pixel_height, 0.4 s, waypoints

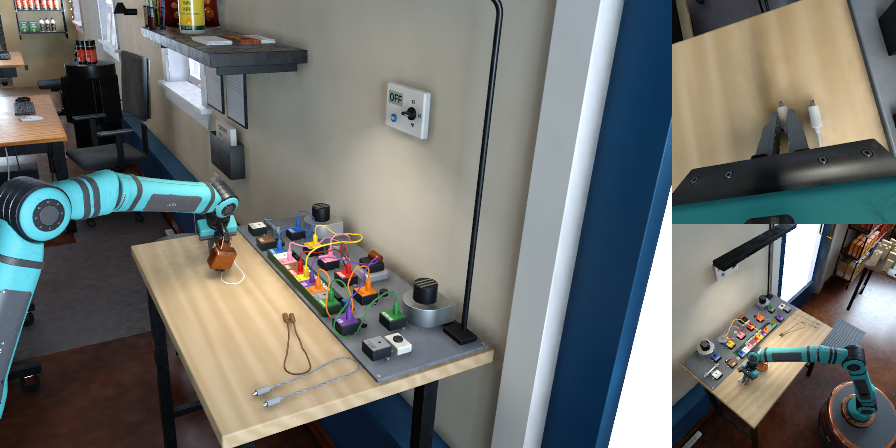R -363 782 1701, -21 88 44, 90 0 43, 12. Camera 802, 1 38 93, 100 -2 0

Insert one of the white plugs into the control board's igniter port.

R212205156468469478488
